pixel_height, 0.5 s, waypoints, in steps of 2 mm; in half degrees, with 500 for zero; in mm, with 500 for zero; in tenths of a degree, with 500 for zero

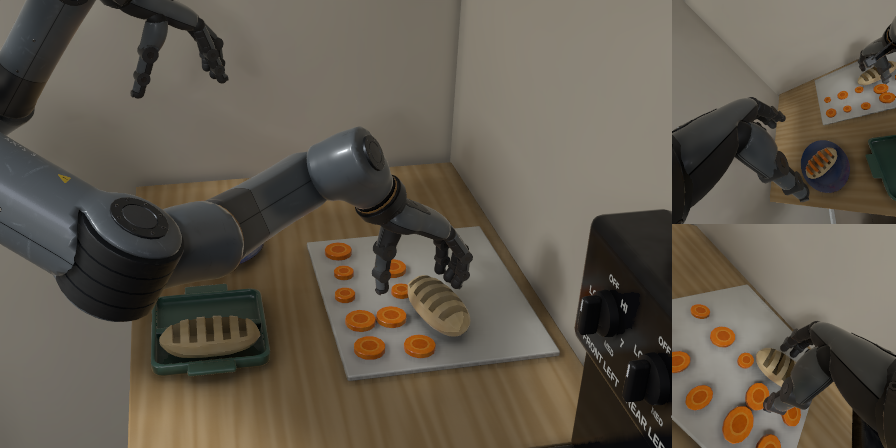R 104 665 1020, 0 100 0, 92 0 40, 76, tips 16 0 124, 28 92 125, 6 94 124, -17 93 121. L -213 450 1178, 0 100 0, -83 0 -56, 96, tips 17 13 122, 29 -106 123, 6 -107 125, -18 -107 121. Base. Camera 1637, 0 50 87, 100 0 0

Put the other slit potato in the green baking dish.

R441264497500498500499t500500500i500500500m500499500r500500500 L178079594 B500500500
